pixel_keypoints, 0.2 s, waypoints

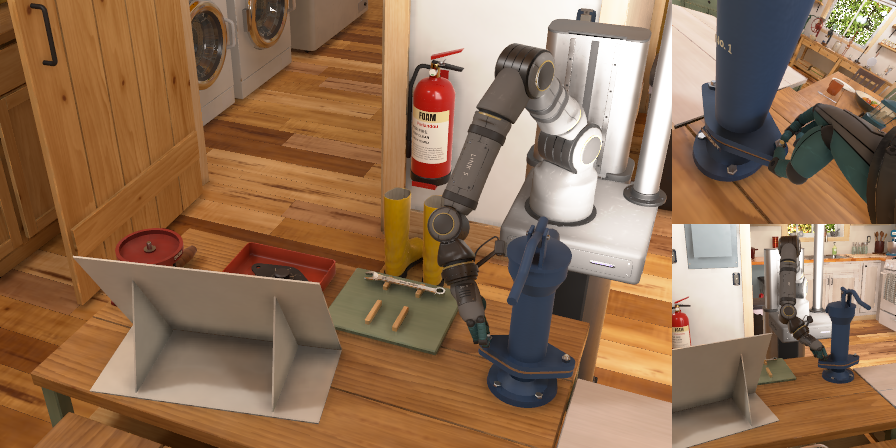R 266 208 1470, 38 84 38, -17 47 -87, 3, tips 14 26 90, 15 48 91, 6 37 54. Base. Camera 1035, -2 -85 -53

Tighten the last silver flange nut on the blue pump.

R629582515651670499646678505t502508497i501495497m500501498 B500500500
